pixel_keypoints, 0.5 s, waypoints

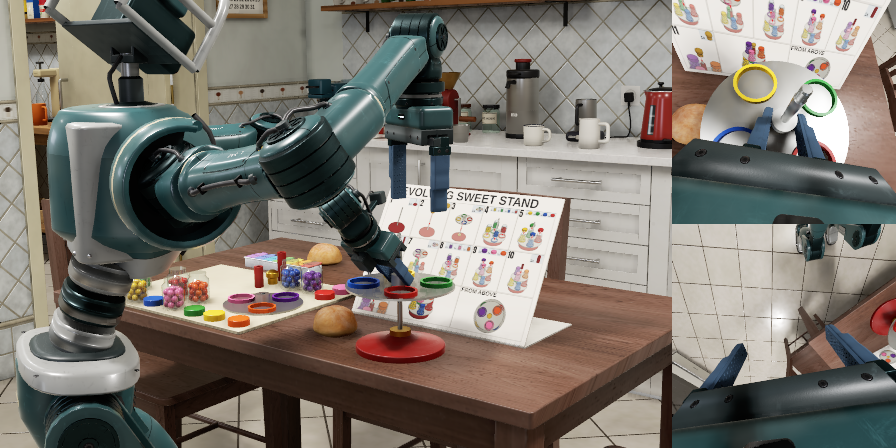R 109 -38 1304, 1 98 18, -37 -17 91, 110. L 118 99 1823, 53 61 59, 67 12 -73, 32. Base. Camera 575, -2 -98 -18

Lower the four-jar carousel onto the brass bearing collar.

R580322500 L529575507569632509554627504 B500500500
